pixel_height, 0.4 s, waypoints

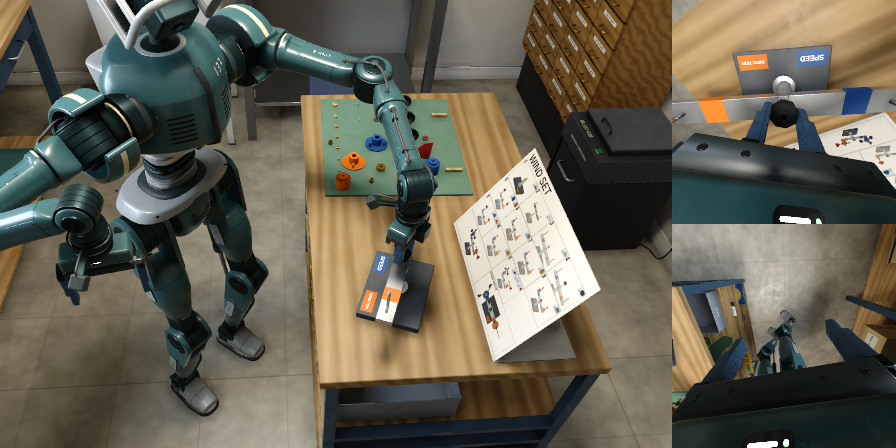R -369 882 632, 0 100 -1, -96 -1 -27, 110. L 191 1030 859, 0 100 0, 56 0 83, 34. Base. Camera 1182, 3 74 67, 100 -4 0

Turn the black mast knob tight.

R110289300500500499500 L403252152499544499466 B500500500
